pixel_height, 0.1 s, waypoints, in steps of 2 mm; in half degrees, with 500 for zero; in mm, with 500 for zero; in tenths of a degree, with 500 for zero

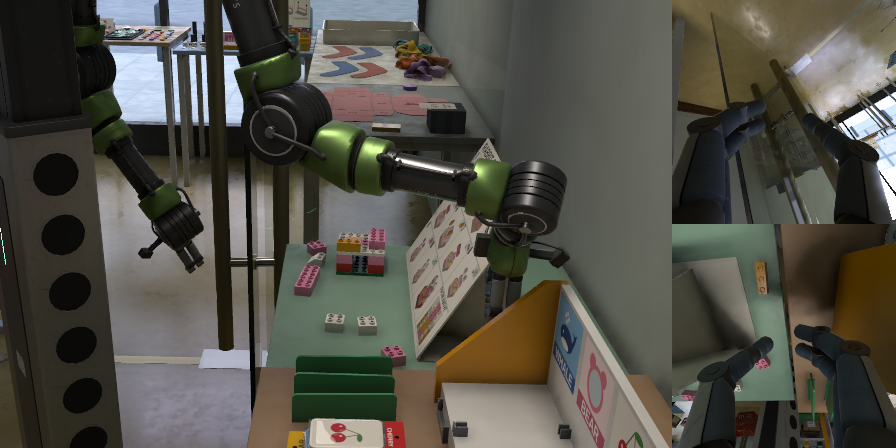R 241 548 1002, -8 100 6, -3 6 -100, 23, tips 0 -21 145, 12 20 146, -12 20 146. L -324 711 1569, 8 78 62, -67 -42 61, 41, tips 0 29 145, 12 -28 147, -12 -28 147. Base. Camera 1436, 1 37 93, 100 -2 0

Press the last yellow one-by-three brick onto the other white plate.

R517339424499498499501t500501500i500500500m500500500 L184254362500500500499t500500500i500499500m500499500 B500500500
